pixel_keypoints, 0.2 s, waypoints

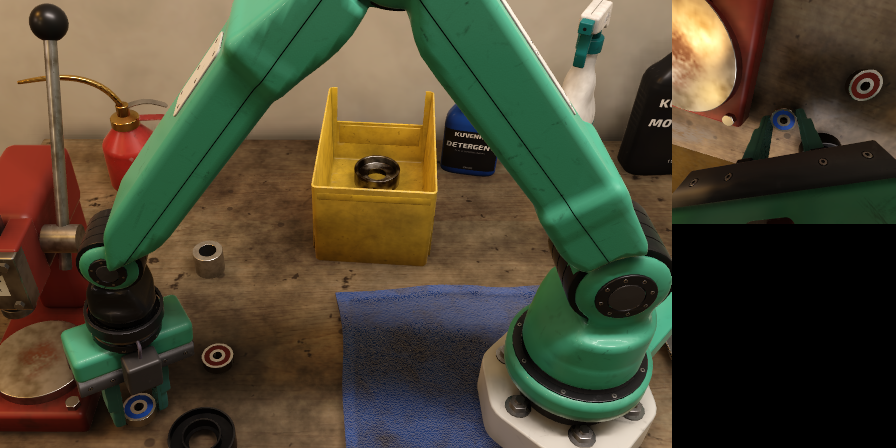R -204 187 744, -9 76 65, 85 -28 44, 34. Camera 648, 0 -76 -65

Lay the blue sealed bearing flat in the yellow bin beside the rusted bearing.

R304611482293743488334719481
